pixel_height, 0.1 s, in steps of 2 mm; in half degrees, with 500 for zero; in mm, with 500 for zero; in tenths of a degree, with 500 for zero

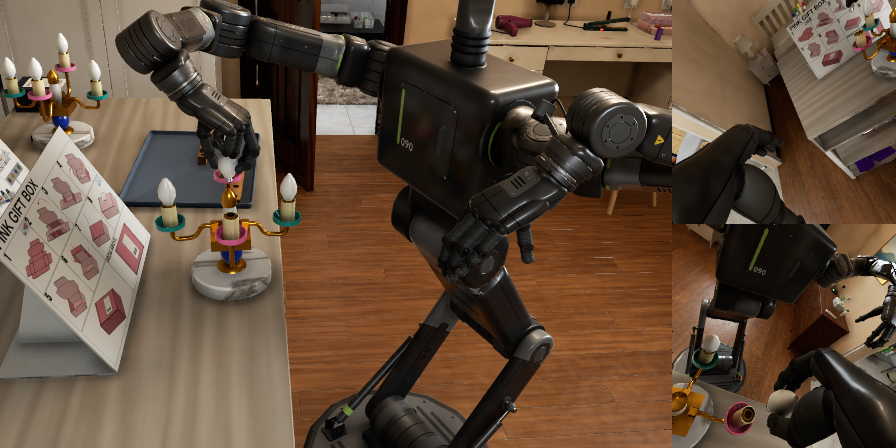R -151 472 943, 0 100 4, 100 0 -7, 25, tips 15 26 124, 24 65 125, 6 66 125, -10 43 55, -22 42 51. L 224 471 694, 0 100 0, 97 0 22, 96, tips 15 12 123, 21 -106 124, 4 -106 125, -13 -107 122, -28 -104 102. Base. Camera 1652, 3 52 85, 100 -5 0

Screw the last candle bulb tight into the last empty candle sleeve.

R227160590499500500485t501512497i499494498m500494498r500500500l500500500 L485255591499500500500 B501500500
